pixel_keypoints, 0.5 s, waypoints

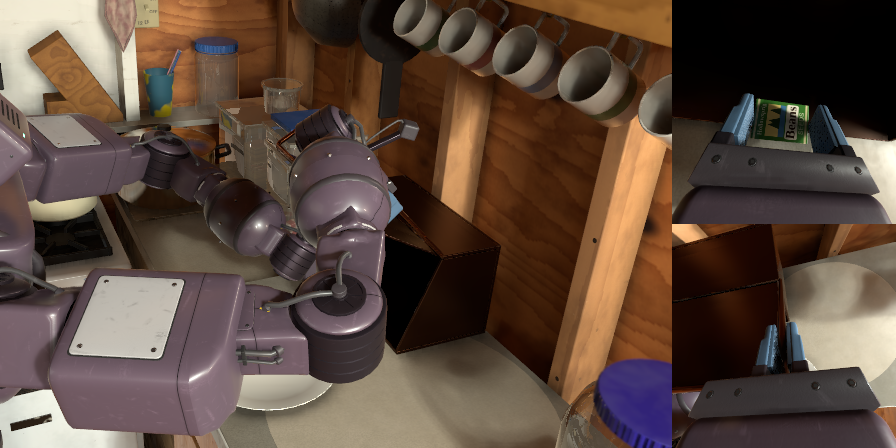R 79 -24 1131, 54 58 60, 43 43 -80, 10. L 45 129 1416, 71 40 58, 42 42 -80, 69. Camera 778, 6 -89 -44

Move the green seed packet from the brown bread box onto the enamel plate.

R507402500544470498553479501 L435570442492623445475589445
